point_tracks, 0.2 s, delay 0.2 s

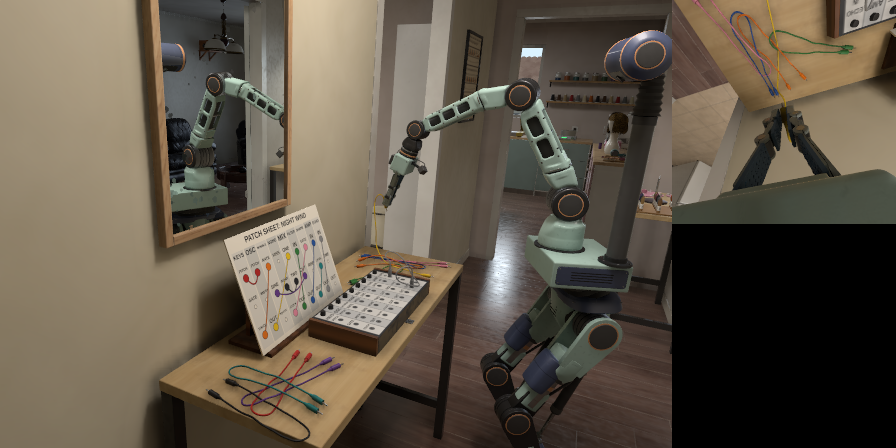R 193 -88 1753, -33 85 41, -49 22 -84, 11. Base. Camera 1450, 3 -96 -28
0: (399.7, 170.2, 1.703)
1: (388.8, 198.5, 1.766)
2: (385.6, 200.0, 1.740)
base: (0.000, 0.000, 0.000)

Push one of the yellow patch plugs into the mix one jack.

0: (402.3, 144.6, 1.674)
1: (388.3, 173.0, 1.736)
2: (386.1, 173.8, 1.719)
